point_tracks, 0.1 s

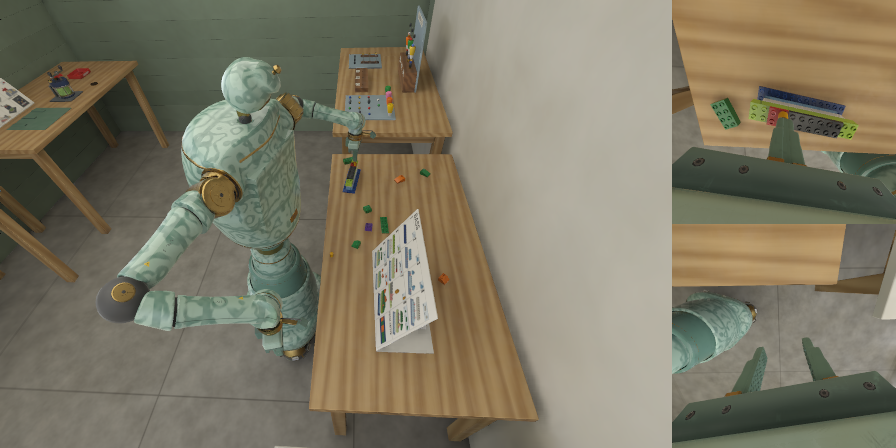R -167 345 919, 3 67 74, 17 73 -67, 50. L 97 -331 1596, 4 67 74, -21 73 -65, 0. Base. Camera 1087, -3 -67 -74
0: (270.1, 323.3, 0.830)
1: (277.2, 329.8, 0.942)
2: (278.4, 353.2, 0.896)
10: (354.2, 137.0, 1.507)
11: (353.7, 158.8, 1.590)
12: (354.4, 156.5, 1.603)
base: (0.000, 0.000, 0.000)

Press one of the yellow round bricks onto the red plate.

0: (270.1, 323.3, 0.830)
1: (277.2, 329.8, 0.942)
2: (278.3, 353.3, 0.896)
10: (354.3, 137.4, 1.509)
11: (353.8, 159.2, 1.591)
12: (354.5, 156.8, 1.604)
